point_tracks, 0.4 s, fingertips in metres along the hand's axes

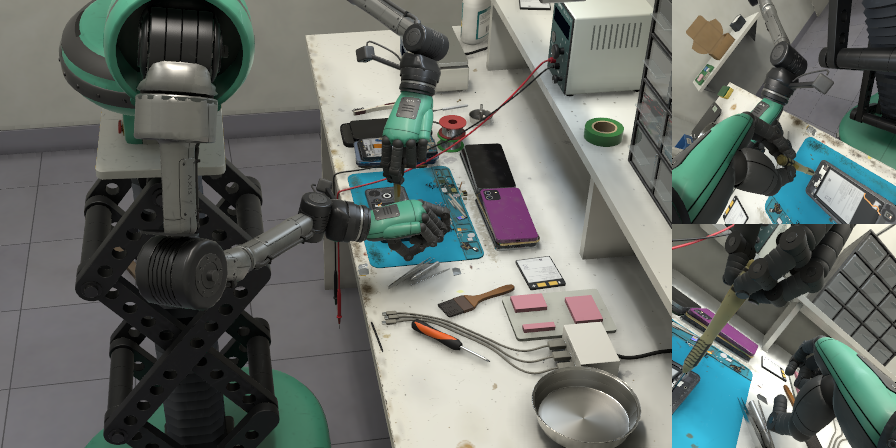R 163 36 1797, 62 59 52, 77 -57 -27, 16, tips 17 25 106, 17 68 107, 6 44 74, -10 41 66, -21 39 60. L 104 -86 1831, 2 82 57, 34 -54 77, 6, tips 14 -37 124, 24 -57 125, 7 -58 125, -10 -43 57, -22 -41 51. Base. Camera 1888, -1 -81 -58
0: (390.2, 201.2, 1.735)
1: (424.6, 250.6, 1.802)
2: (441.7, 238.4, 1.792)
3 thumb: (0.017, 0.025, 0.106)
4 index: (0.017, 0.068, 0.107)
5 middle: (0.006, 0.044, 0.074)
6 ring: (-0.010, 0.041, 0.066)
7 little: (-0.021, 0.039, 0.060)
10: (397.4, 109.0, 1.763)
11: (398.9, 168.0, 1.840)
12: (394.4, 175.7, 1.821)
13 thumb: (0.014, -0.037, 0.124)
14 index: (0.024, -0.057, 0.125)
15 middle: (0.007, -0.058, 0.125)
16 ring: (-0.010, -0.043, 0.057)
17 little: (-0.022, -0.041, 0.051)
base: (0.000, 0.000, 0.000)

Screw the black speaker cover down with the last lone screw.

0: (390.1, 201.2, 1.735)
1: (424.6, 250.7, 1.802)
2: (441.7, 238.4, 1.792)
3 thumb: (0.017, 0.025, 0.107)
4 index: (0.017, 0.068, 0.108)
10: (393.9, 109.5, 1.761)
11: (392.1, 169.3, 1.837)
12: (397.9, 174.7, 1.822)
13 thumb: (0.015, -0.046, 0.122)
14 index: (0.023, -0.053, 0.124)
15 middle: (0.006, -0.054, 0.124)
16 ring: (-0.010, -0.043, 0.056)
17 little: (-0.021, -0.041, 0.051)
